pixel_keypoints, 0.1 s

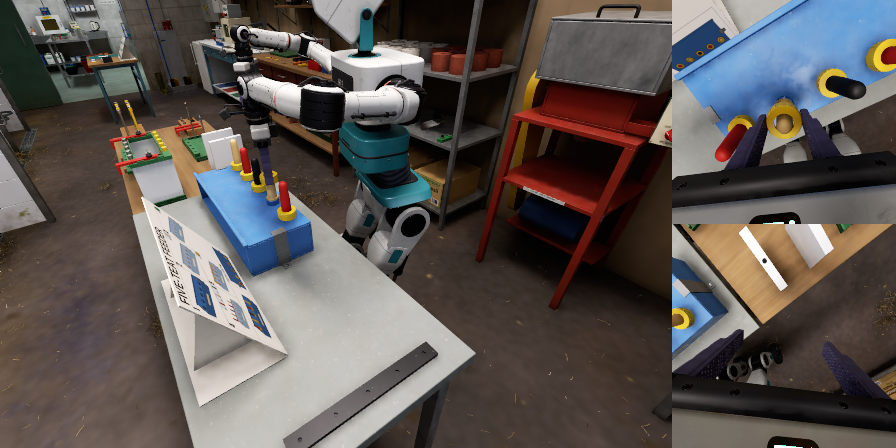R -352 -508 1394, 4 82 57, 21 -57 80, 128. L -205 -145 999, 5 82 57, -24 -55 80, 53. Base. Camera 643, -4 -82 -57

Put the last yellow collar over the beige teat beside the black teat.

R411274500 L427386519433434514435448522 B500500500
